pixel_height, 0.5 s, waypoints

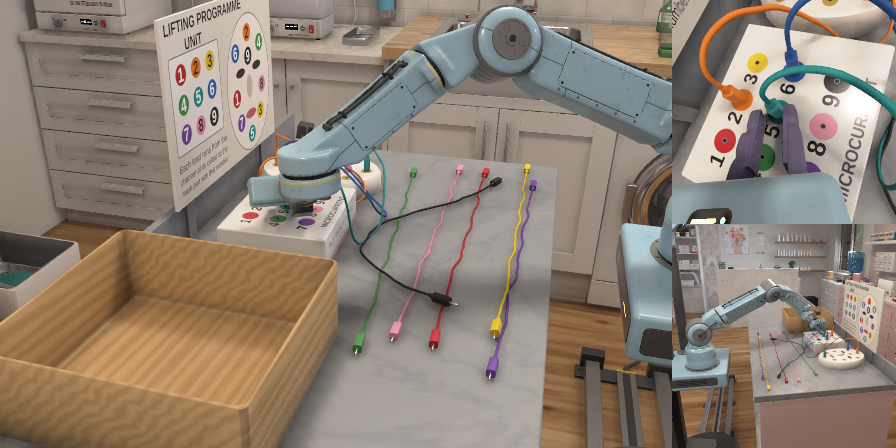R -73 473 1065, -18 58 80, 98 0 22, 20. Base. Camera 554, 0 44 90, 100 0 0

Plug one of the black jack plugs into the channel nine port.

R326169158445475480500 B500500500
